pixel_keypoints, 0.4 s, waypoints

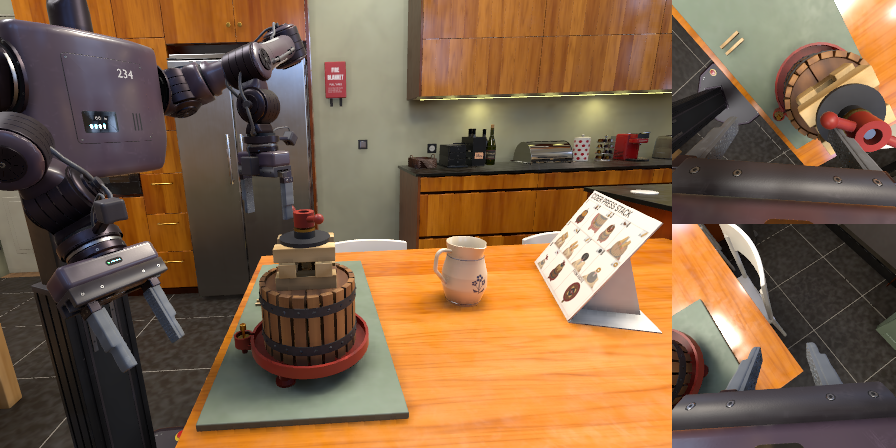R -222 145 436, 54 84 -7, -48 24 -85, 54. L -143 -29 761, 4 97 25, 78 13 -62, 110. Base. Camera 1265, -3 -97 -25

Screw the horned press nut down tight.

R267553502342656501287704502 L452391499482481518432475482 B500500500
